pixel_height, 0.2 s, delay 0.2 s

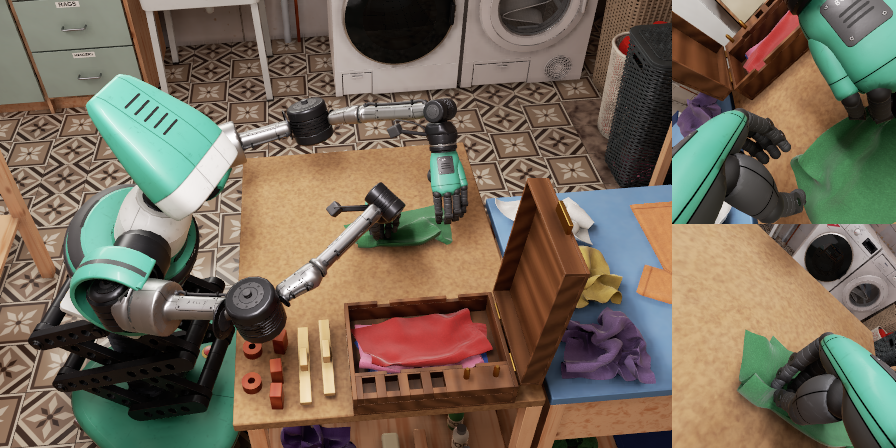R 45 1139 1132, 3 100 0, -4 0 100, 0, tips 14 46 123, 22 56 125, 3 47 124, -12 47 122, -28 49 110. L 188 1095 1164, 4 100 6, -7 -5 100, 44, tips 15 -17 124, 21 -77 125, 4 -77 125, -12 -77 122, -27 -80 109. Base. Camera 1171, -3 70 72, 100 4 0

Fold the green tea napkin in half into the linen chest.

R375234032t503511495i499491496m501497499r500501500 L436216066512494502499t500500500i500501500m500501500r500500500l500501500 B500500500
